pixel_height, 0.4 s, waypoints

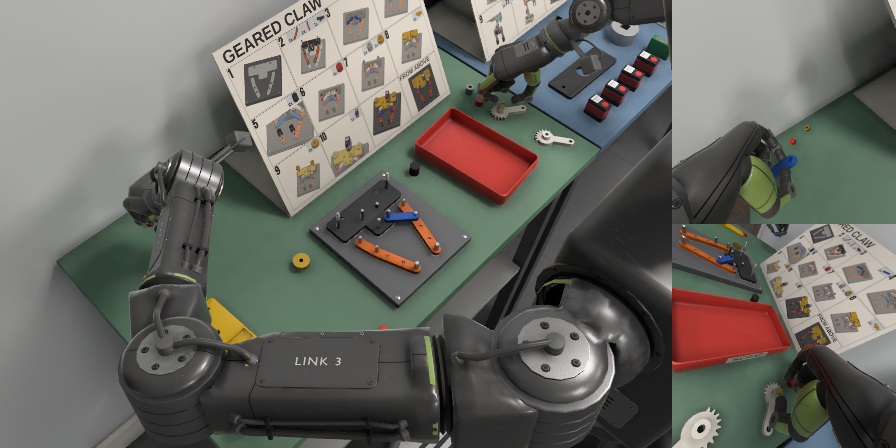R 315 885 890, -3 100 -1, -100 -3 -2, 12, tips 18 28 106, 17 66 108, 6 43 74, -10 40 66, -21 39 60. L -247 833 582, 0 100 0, 78 0 -63, 3, tips 18 -34 106, 19 -58 108, 7 -45 63, -10 -41 57, -22 -41 51. Base. Camera 915, 0 82 57, 100 0 0

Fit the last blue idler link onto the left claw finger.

R502102030500500500501t500500500i500500500m500500501r500500500l500500500 L234218082500481500497t500497498i501504498m500500500r500500500l500499499 B500500500
